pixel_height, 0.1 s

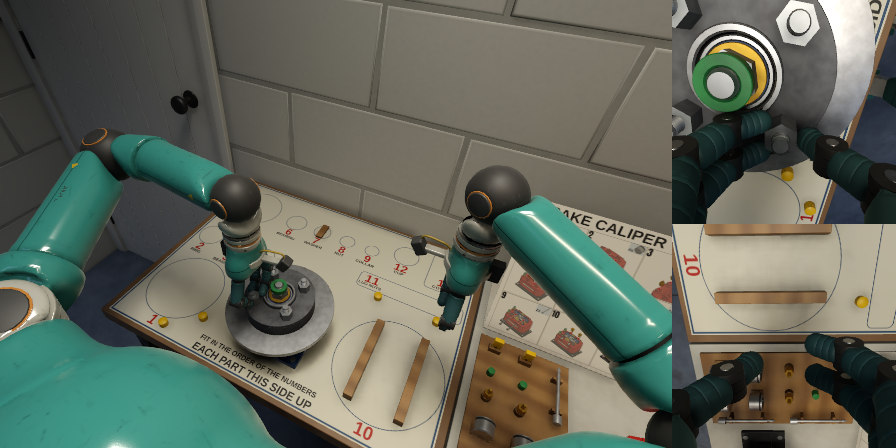R 203 498 345, 0 100 -1, 40 1 92, 28, tips 0 -23 145, 12 22 147, -12 22 146. L -131 578 426, 0 100 0, -33 0 -94, 16, tips 0 17 145, 12 -16 146, -12 -16 146. Base. Camera 710, 3 67 74, 100 -5 0

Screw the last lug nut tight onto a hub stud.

R446311212t500500500i500500500m500499500 L252294133500464500504t500501500i500498500m500498500 B500500500
